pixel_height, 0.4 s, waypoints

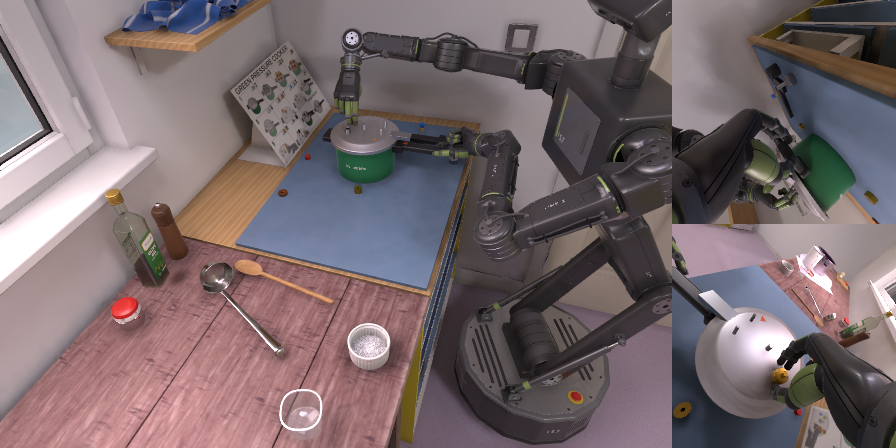R 5 705 1273, -1 100 0, -19 0 -98, 31, tips 15 24 124, 23 70 125, 6 70 125, -10 40 66, -21 39 60. L 248 762 1142, -91 30 28, -36 -27 -89, 23, tips 15 -28 124, 24 -65 125, 6 -67 125, -10 -43 56, -22 -42 51. Base. Camera 877, -5 67 74, 100 7 0

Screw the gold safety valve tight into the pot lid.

R353116172500507500487t500507500i500492500m500492500r500500500l500500500 L437150116500500500485t499489497i499503499m500508497r500500500l501501500 B500500500
